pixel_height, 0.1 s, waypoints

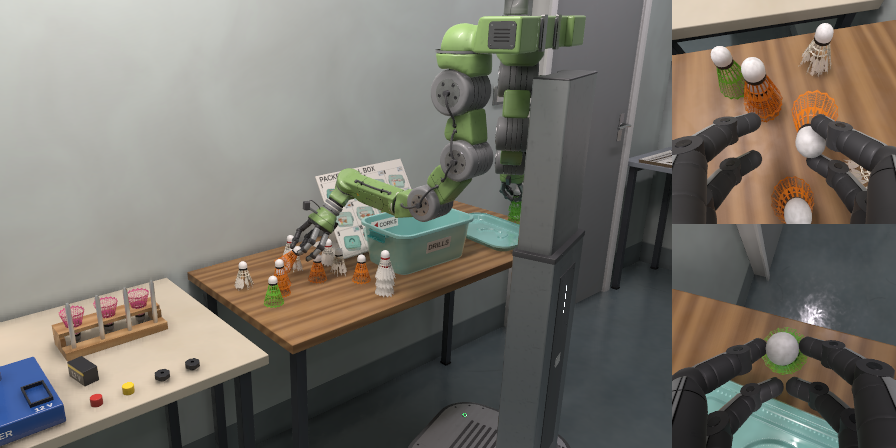R 700 675 2319, 27 88 38, 81 0 -58, 25, tips 18 -21 146, 18 21 147, -18 9 143, -18 -9 143. L -110 678 1747, -58 77 -27, -41 0 91, 41, tips 18 30 146, 18 -27 147, -18 -27 147, -18 29 147. Base. Camera 791, 0 32 95, 100 1 0

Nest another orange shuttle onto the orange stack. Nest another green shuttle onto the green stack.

R514195115500500500514t500491501i500508500m500516503r500484503 L300250113500501500504t499503500i500499500m500499500r500504501 B500500500
